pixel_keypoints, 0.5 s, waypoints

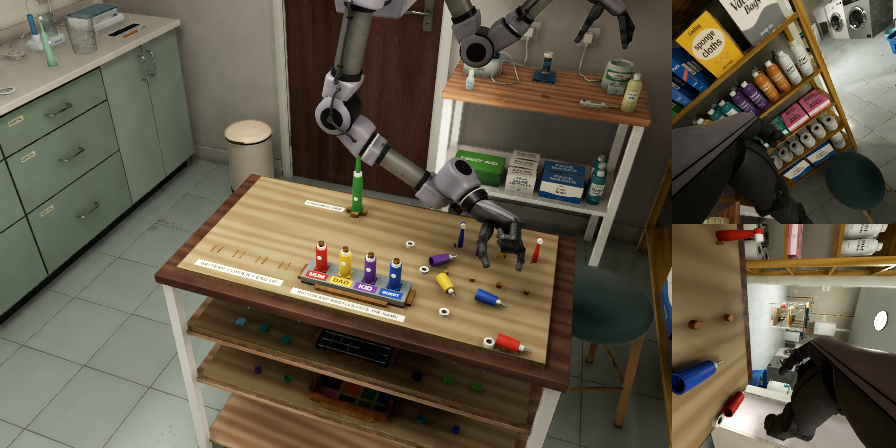R 363 85 1267, -8 94 -33, 99 4 -13, 34, tips 15 14 124, 24 84 126, 5 43 74, -11 40 66, -27 38 59. L 703 -484 1535, 0 82 58, -94 -20 28, 96, tips 15 12 123, 26 -105 124, 5 -106 125, -16 -106 122, -40 -102 103. Base. Camera 953, 0 -82 -58

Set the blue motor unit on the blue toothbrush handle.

R659484487650564508669564518t500504500i499491500m500500500r500500500l500500500 L775156500 B500500500
